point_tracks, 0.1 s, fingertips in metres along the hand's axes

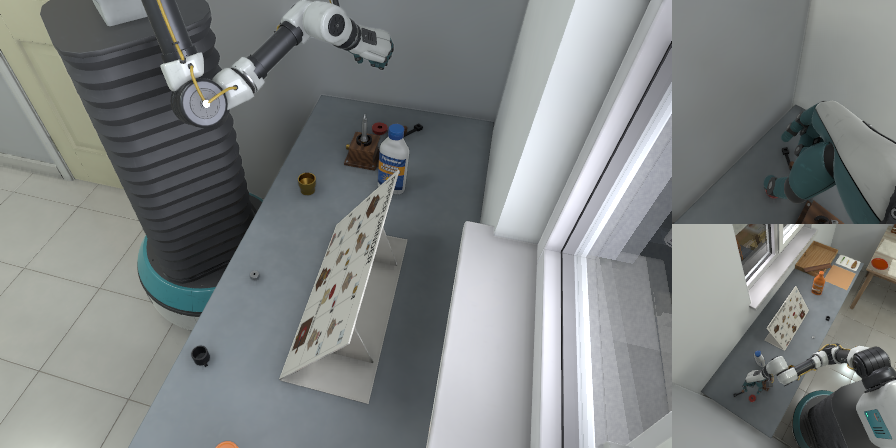R 92 -411 1211, 5 17 98, 100 -8 -4, 31, tips 15 15 125, 15 78 125, 6 44 74, -10 40 66, -22 39 59. Base. Camera 873, -2 -66 -75
0: (373.4, 29.9, 1.093)
1: (362.0, 57.8, 1.212)
2: (382.5, 55.9, 1.210)
3 thumb: (0.015, 0.015, 0.125)
4 index: (0.015, 0.078, 0.125)
5 middle: (0.006, 0.044, 0.074)
6 ring: (-0.010, 0.040, 0.066)
7 little: (-0.022, 0.039, 0.059)
base: (0.000, 0.000, 0.000)

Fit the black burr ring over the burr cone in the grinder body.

0: (373.0, 41.0, 1.113)
1: (361.7, 67.7, 1.232)
2: (381.9, 65.9, 1.230)
3 thumb: (0.015, 0.014, 0.124)
5 middle: (0.006, 0.044, 0.073)
7 little: (-0.021, 0.039, 0.059)
